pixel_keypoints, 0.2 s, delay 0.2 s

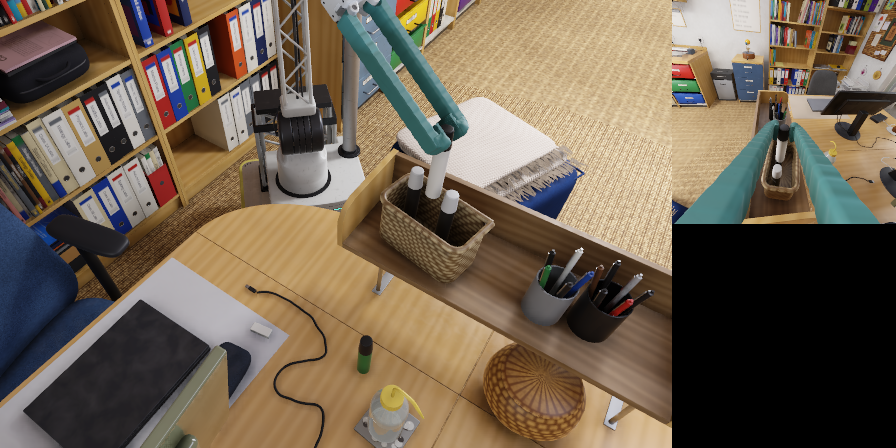R 188 -159 822, 58 81 7, -70 54 -46, 28. Camera 1022, 0 -65 -76

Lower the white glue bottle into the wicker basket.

R562334572604407569592420576
